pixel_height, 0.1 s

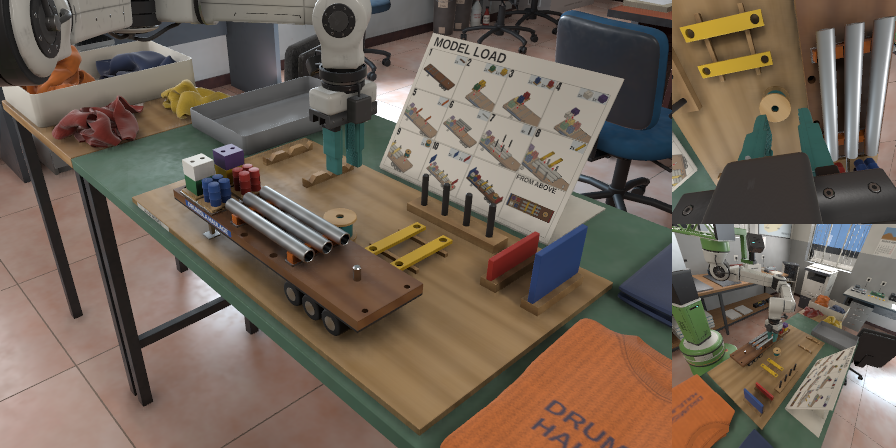R 5 426 905, 0 100 -1, -76 0 -65, 30. Base. Camera 606, -1 51 86, 100 2 0

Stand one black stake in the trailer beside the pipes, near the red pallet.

R375159175500500500500 B500500500
